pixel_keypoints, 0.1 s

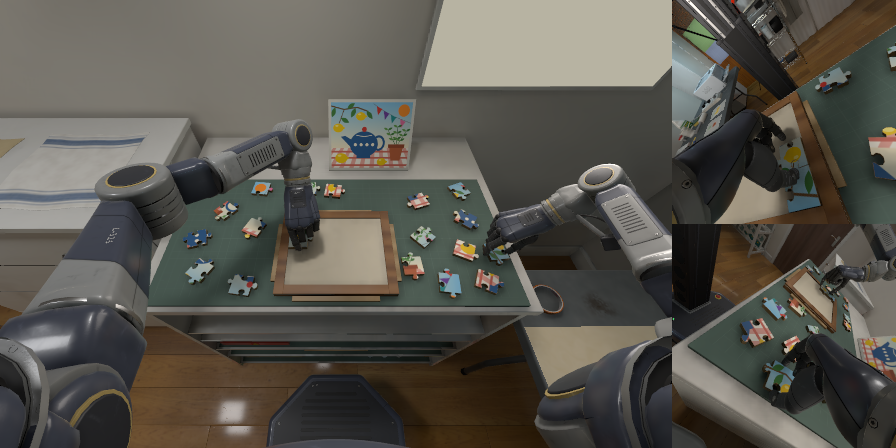R 404 68 668, -3 59 81, -100 5 -7, 27, tips 15 17 124, 15 75 125, 6 44 71, -10 40 64, -21 39 57. L -94 30 670, 0 61 79, -13 -78 61, 32, tips 14 -15 124, 15 -79 125, 6 -44 70, -10 -41 62, -22 -40 56. Base. Head 0 54. Camera 606, 0 -59 -81

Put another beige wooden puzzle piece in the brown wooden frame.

R689497500666538499654540501t500504499i500496499m500500498r500501498l500501498 L456469500461502503462531496t500500500i500500500m500500503r500500502l500500502 B500500500
